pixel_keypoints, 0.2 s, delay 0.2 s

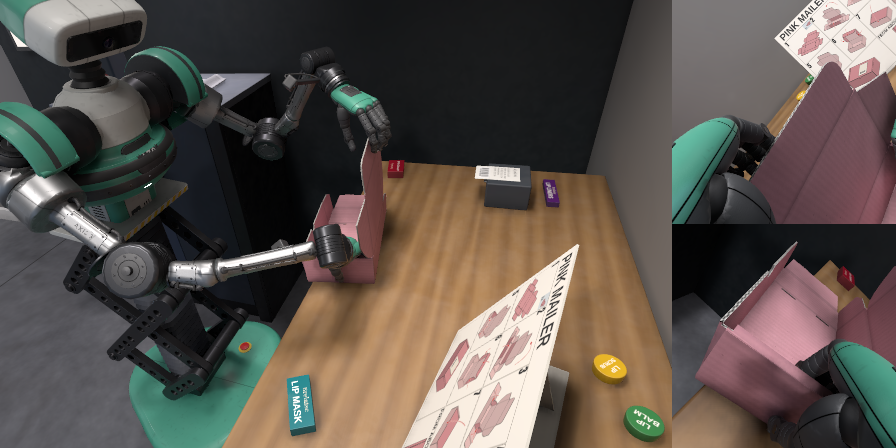R 12 115 934, 11 75 66, 14 -66 73, 4, tips 15 41 122, 20 60 125, 4 60 125, -12 61 121, -28 61 109. L 61 -174 929, 26 89 38, -61 -16 78, 63, tips 15 -8 124, 21 -86 125, 4 -85 125, -13 -86 121, -27 -88 109. Base. Camera 649, -9 -82 -57

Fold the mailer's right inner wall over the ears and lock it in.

R500509524503581502506569511t500497500i500504500m500504500r500503500l500503500 L513302500i500501500m500500500r500500500l500500500 B500500500
